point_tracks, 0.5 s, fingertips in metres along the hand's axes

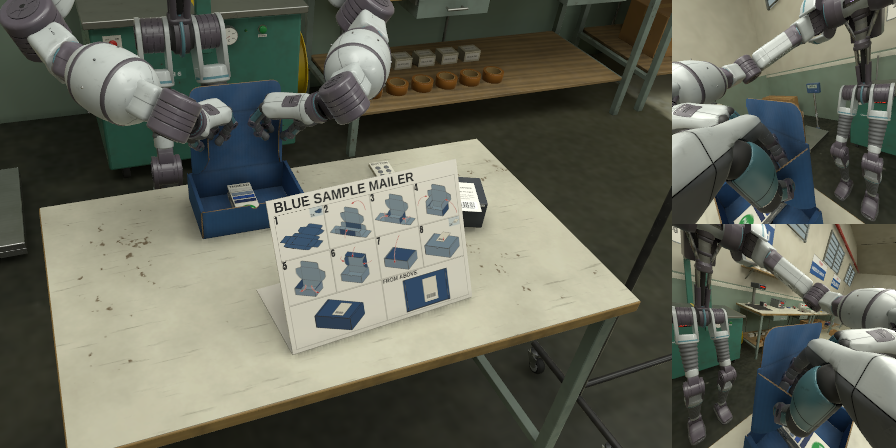R -291 -185 1528, -22 45 86, 65 -59 48, 18, tips 23 41 151, 29 78 153, 6 83 153. L -136 -212 1581, -22 45 87, 95 32 8, 18, tips 24 -42 151, 29 -77 153, 6 -82 153. Base. Camera 1019, 8 -78 -62
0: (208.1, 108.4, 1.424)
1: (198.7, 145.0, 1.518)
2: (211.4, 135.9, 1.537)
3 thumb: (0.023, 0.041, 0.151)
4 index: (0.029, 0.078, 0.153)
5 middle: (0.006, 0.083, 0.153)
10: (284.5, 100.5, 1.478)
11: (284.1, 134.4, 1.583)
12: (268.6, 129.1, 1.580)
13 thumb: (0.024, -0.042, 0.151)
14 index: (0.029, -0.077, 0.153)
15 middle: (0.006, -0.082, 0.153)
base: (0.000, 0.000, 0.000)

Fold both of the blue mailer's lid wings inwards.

0: (193.8, 101.4, 1.419)
1: (180.2, 140.7, 1.507)
2: (204.6, 134.7, 1.529)
3 thumb: (0.022, 0.027, 0.154)
4 index: (0.030, 0.089, 0.155)
5 middle: (0.006, 0.089, 0.155)
10: (294.5, 91.0, 1.488)
11: (298.6, 126.0, 1.595)
12: (275.0, 126.0, 1.581)
13 thumb: (0.022, -0.027, 0.153)
14 index: (0.030, -0.088, 0.155)
15 middle: (0.006, -0.088, 0.154)
